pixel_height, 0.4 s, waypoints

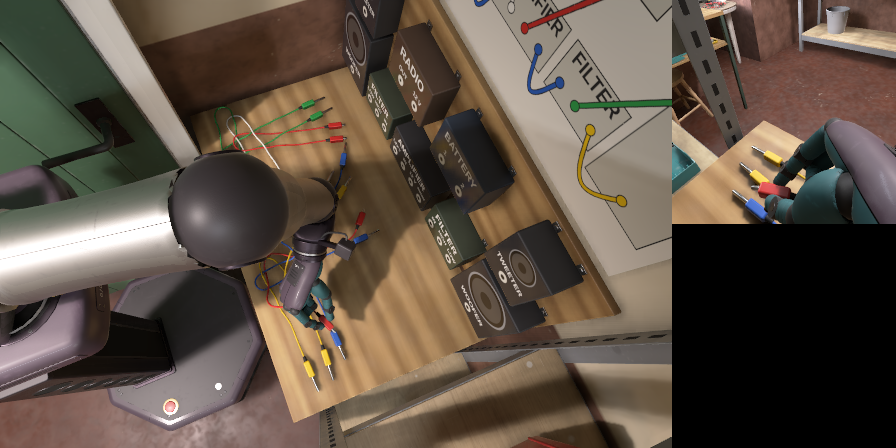R 6 810 70, 45 76 -47, -73 0 -69, 2, tips 16 34 125, 16 57 125, 7 45 62, -10 43 56, -22 42 51. Base. Camera 892, 4 95 30, 100 -4 0

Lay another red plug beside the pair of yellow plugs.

R303349055501540500498t502511497i501490497m500500500r500500500l501500501 B500500500
